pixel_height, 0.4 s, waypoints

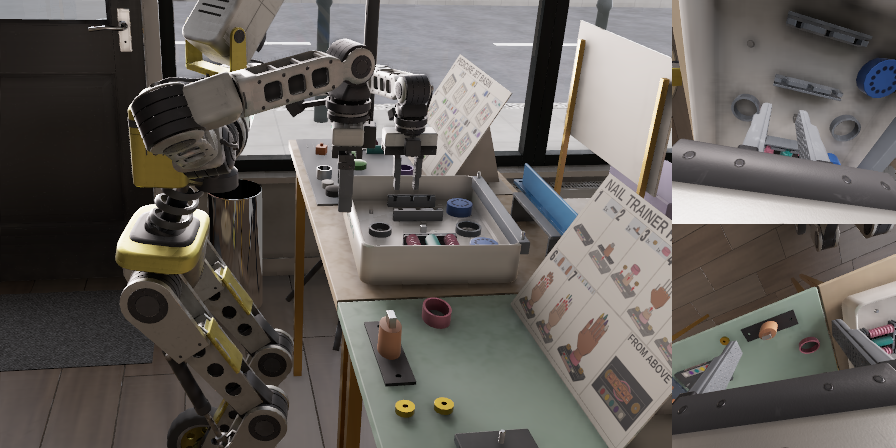R 31 475 1172, 0 100 0, 0 0 100, 110. L 175 619 1577, 1 100 0, 99 -1 11, 30. Base. Camera 740, 2 42 91, 100 -4 0

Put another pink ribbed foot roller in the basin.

R344189265500500500500 L395162112500498501500 B500500500
